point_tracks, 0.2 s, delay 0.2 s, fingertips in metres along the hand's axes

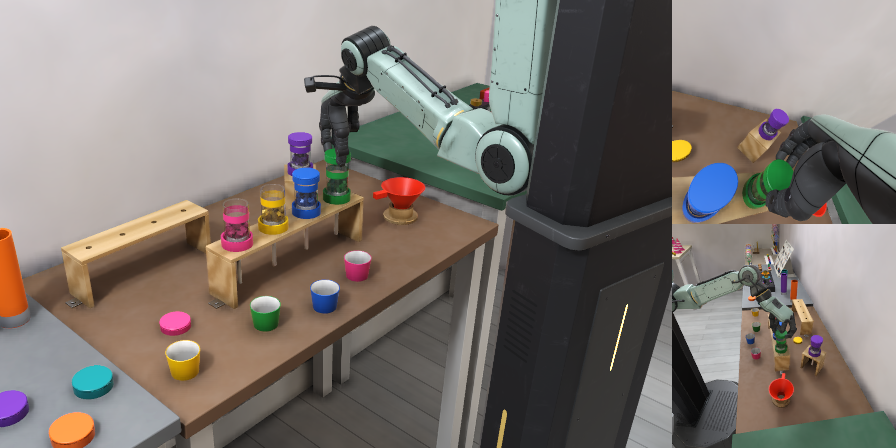R 2 -148 1403, -2 88 47, -23 -46 86, 45, tips 19 21 149, 31 84 150, 8 86 150, -14 52 67. Camera 733, 2 -88 -47
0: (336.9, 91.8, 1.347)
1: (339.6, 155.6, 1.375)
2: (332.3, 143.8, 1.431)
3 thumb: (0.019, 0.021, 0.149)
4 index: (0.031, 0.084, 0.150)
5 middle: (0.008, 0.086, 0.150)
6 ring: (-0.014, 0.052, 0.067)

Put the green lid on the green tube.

0: (336.9, 100.1, 1.354)
1: (338.3, 161.9, 1.389)
2: (332.8, 152.5, 1.432)
3 thumb: (0.021, 0.044, 0.145)
4 index: (0.030, 0.073, 0.148)
5 middle: (0.008, 0.075, 0.146)
